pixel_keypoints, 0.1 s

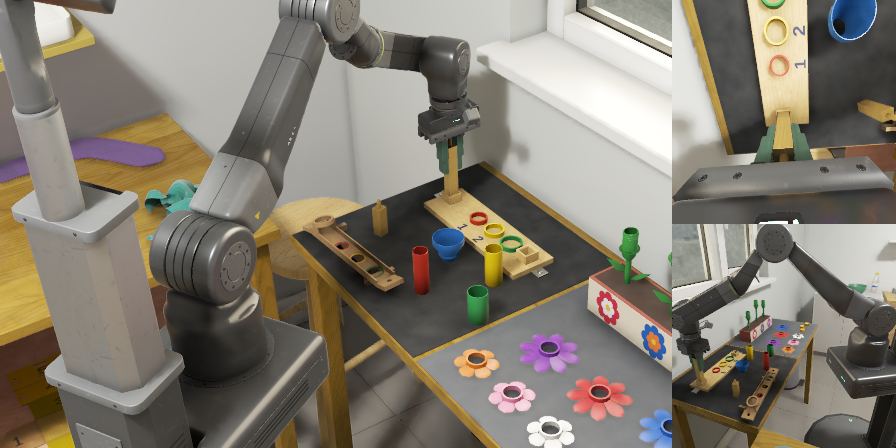R 220 -115 2153, 9 83 56, -87 34 -37, 20. Base. Camera 1966, -9 -82 -56

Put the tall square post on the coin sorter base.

R611334502619412502606419503 B500500500
